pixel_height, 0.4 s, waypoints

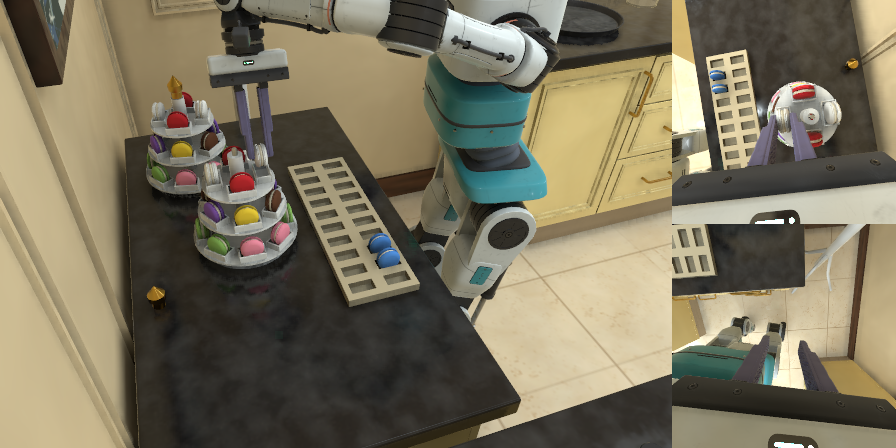R 98 458 1316, 0 100 0, -10 0 99, 50. L -138 513 819, 8 95 -30, -96 -1 -28, 21. Base. Camera 707, 0 64 77, 100 1 0

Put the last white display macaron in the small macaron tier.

R377019249 L260160173501501499510
